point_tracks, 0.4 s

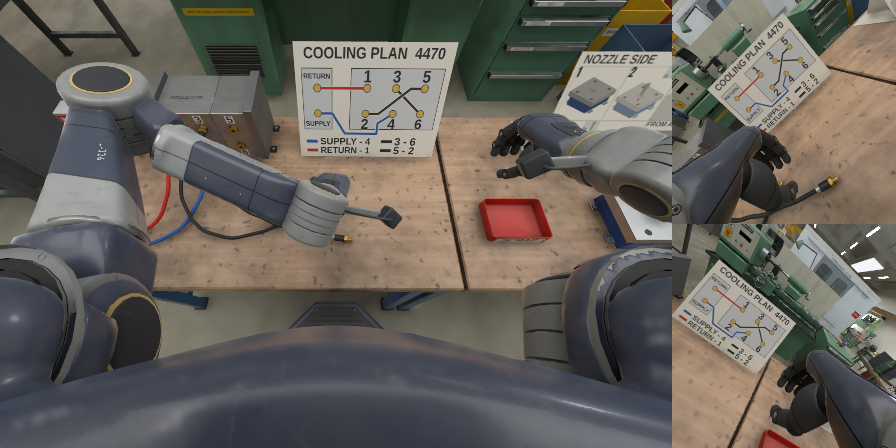R 299 -113 454, 0 21 98, 0 -98 21, 26, tips 15 26 124, 21 67 125, 4 68 126, -12 68 122, -28 70 110. L 3 -29 552, -1 41 91, -14 90 -41, 26, tips 15 -26 124, 21 -67 125, 4 -67 125, -13 -68 121, -27 -70 109. Base. Head 0 66. Camera 1521, 0 -41 -91
0: (558.7, 119.7, 0.337)
1: (502.6, 172.3, 0.449)
2: (499.1, 148.6, 0.459)
3: (0.015, 0.026, 0.124)
4: (0.021, 0.067, 0.125)
5: (0.004, 0.068, 0.126)
6: (-0.012, 0.068, 0.122)
7: (-0.028, 0.070, 0.110)
10: (337.3, 178.3, 0.442)
11: (335.0, 219.1, 0.543)
12: (337.9, 200.6, 0.561)
13: (0.015, -0.026, 0.124)
14: (0.021, -0.067, 0.125)
15: (0.004, -0.067, 0.125)
16: (-0.013, -0.068, 0.121)
17: (-0.027, -0.070, 0.109)
base: (0.000, 0.000, 0.000)
head: (0.000, 1.150)

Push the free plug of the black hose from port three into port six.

0: (558.5, 119.7, 0.337)
1: (502.5, 172.2, 0.449)
2: (499.1, 148.5, 0.459)
5: (0.004, 0.068, 0.125)
6: (-0.012, 0.067, 0.122)
7: (-0.028, 0.069, 0.110)
10: (330.7, 199.9, 0.513)
11: (330.0, 232.4, 0.613)
12: (332.9, 215.7, 0.632)
16: (-0.012, -0.068, 0.121)
head: (0.001, 1.149)
